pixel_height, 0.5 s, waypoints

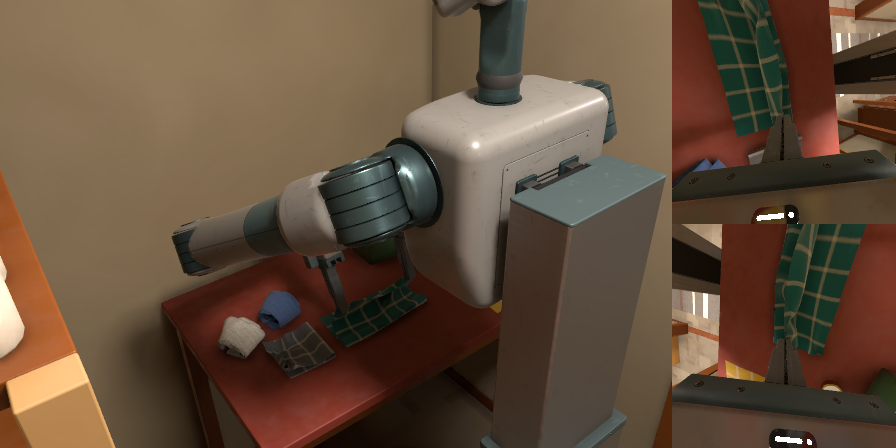R 127 904 1269, 16 95 -25, -57 30 77, 2. L -50 903 1147, 28 90 -34, 47 -44 -77, 2. Base. Camera 980, -4 50 86, 100 7 0

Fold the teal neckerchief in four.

R400279034494500496498 L334312031492500494498 B500500500
